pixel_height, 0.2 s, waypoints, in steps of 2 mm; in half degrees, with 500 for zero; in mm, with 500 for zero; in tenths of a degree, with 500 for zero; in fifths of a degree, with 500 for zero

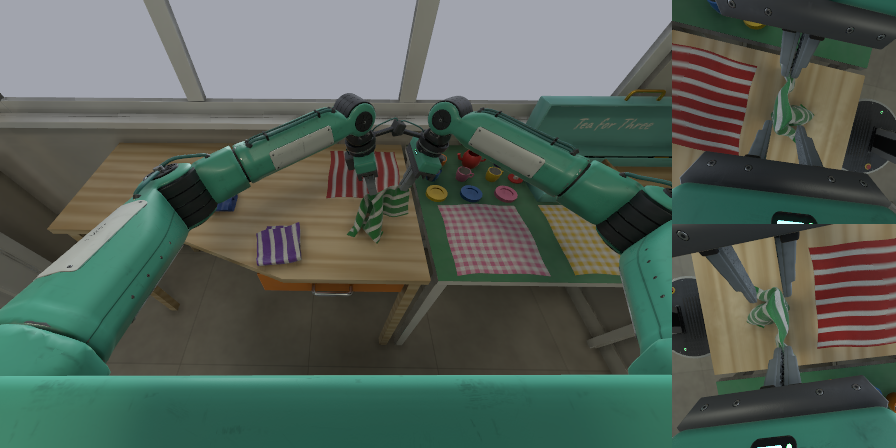R 185 510 529, -27 96 0, -3 -1 100, 3. L 95 503 522, 28 96 0, 2 -1 -100, 34. Base. Head 0 52. Camera 1395, 0 79 61, 100 0 0

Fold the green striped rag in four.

R405182445500500500502 L368181451500500499503 B500500500
